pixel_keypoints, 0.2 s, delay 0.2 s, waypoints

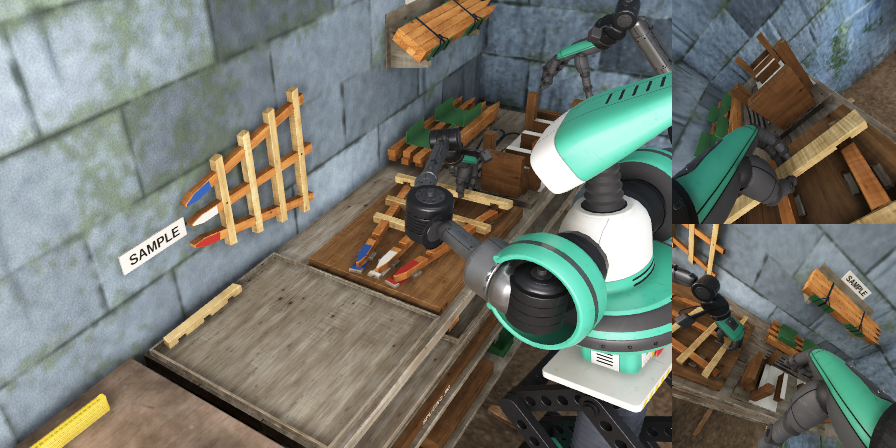R 555 -323 1561, 6 84 54, -71 -35 62, 96, tips 15 -12 123, 21 106 124, 4 106 125, -13 107 122, -28 104 102. L 341 -88 1722, 3 82 57, -58 48 -66, 17, tips 15 -30 124, 23 -61 125, 6 -61 125, -10 -43 56, -22 -42 51. Base. Camera 959, -6 -84 -54

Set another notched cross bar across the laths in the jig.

R735225500750307500706291500 L630393503625456506628451500t502481493i499509498m499511495r500500500l500500500 B500500500
